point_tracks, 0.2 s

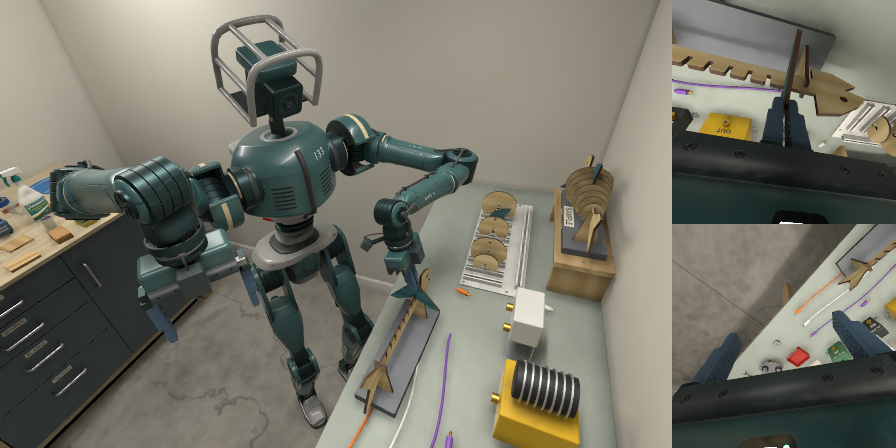R -178 131 509, 12 81 58, 89 -35 31, 110. L 193 149 869, 34 84 43, 50 -55 67, 5. Base. Camera 811, -12 -81 -58
0: (182.1, 249.8, 0.439)
1: (166.5, 332.5, 0.489)
2: (255.2, 294.4, 0.528)
10: (400.1, 243.9, 0.817)
11: (414.2, 279.7, 0.877)
12: (410.7, 286.3, 0.861)
base: (0.000, 0.000, 0.000)

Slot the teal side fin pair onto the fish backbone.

10: (400.1, 244.3, 0.818)
11: (413.9, 280.6, 0.876)
12: (411.0, 286.0, 0.863)
